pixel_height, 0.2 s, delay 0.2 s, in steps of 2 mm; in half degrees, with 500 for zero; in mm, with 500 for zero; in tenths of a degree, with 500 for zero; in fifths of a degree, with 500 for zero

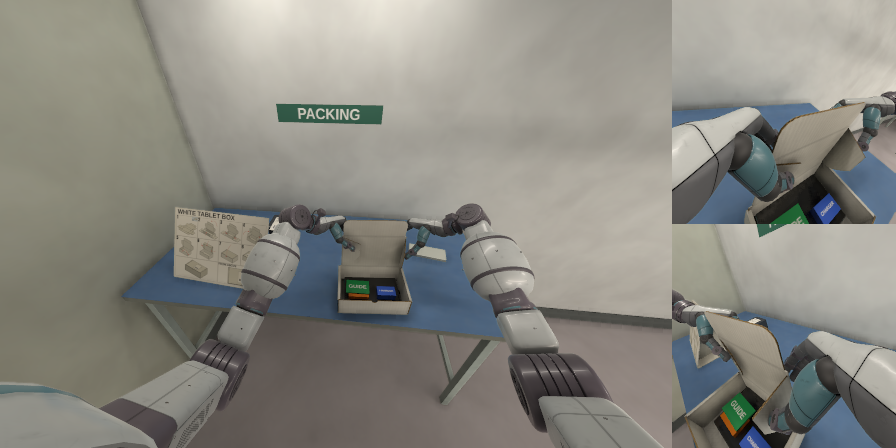R 246 563 635, -59 77 -24, -36 2 93, 62, tips 22 16 154, 30 98 154, 6 98 155. L 65 556 648, 65 71 -28, -36 -4 -93, 10, tips 21 -38 152, 30 -69 154, 6 -68 153. Base. Head 17 36. Camera 1552, 0 58 81, 100 0 0

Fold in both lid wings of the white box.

R400246495500500500496t501504500m500500500 L349245497506505503501t500500499i500499500m500498499 B500500500
